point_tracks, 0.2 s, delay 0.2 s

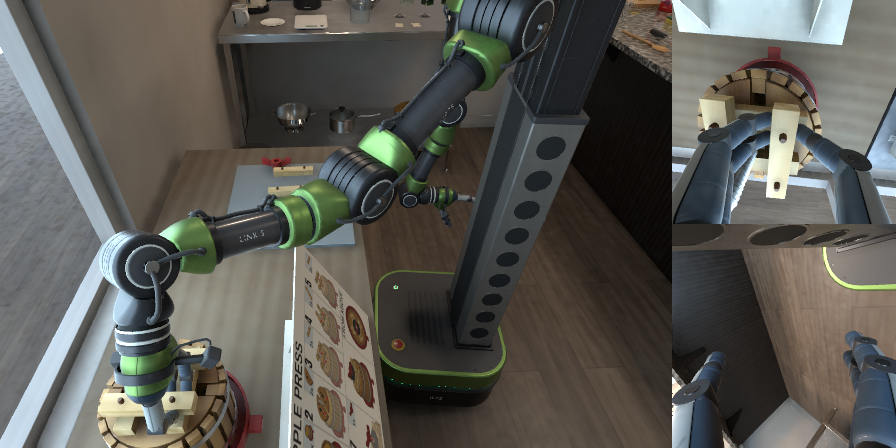R 475 -44 1571, 76 43 49, -65 48 59, 126, tips 0 -75 146, 12 74 147, -12 74 147. L -230 253 601, -2 71 71, 4 71 -71, 20, tips 0 18 145, 12 -18 146, -12 -19 146. Base. Camera 1604, 0 -75 -67
0: (442.1, 196.5, 1.513)
1: (479.4, 201.1, 1.528)
2: (447.0, 220.8, 1.615)
3: (0.000, -0.075, 0.146)
4: (0.012, 0.074, 0.147)
5: (-0.012, 0.074, 0.147)
10: (148.4, 360.3, 0.517)
11: (170.1, 415.1, 0.587)
12: (176.6, 387.0, 0.615)
13: (0.000, 0.018, 0.145)
14: (0.012, -0.018, 0.146)
15: (-0.012, -0.019, 0.146)
base: (0.000, 0.000, 0.000)

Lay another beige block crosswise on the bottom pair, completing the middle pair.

0: (442.0, 196.5, 1.513)
1: (479.4, 201.1, 1.529)
2: (446.9, 220.8, 1.615)
10: (150.5, 364.1, 0.522)
11: (172.9, 412.5, 0.598)
12: (176.9, 394.9, 0.616)
13: (0.000, -0.002, 0.137)
14: (0.012, 0.002, 0.138)
15: (-0.012, 0.002, 0.138)
